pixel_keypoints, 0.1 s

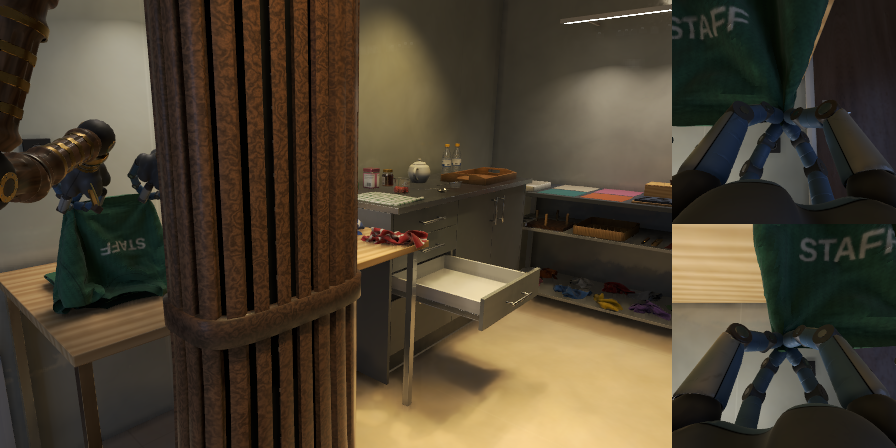R -565 -92 1415, -56 49 67, -81 -50 -32, 8, tips 0 -14 174, 13 -2 173, 0 14 174, -9 4 172. L -707 -58 1271, -56 50 66, -17 71 -68, 7, tips 0 13 174, 14 0 173, 0 -13 173, -7 2 171. Base. Camera 1319, 0 -98 -22

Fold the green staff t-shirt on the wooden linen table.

R322424510312460507307455510t500520486i470502476m500467474r529497476 L244434510235476511238468507t500480487i469500476m500532475r525498479 B500500500
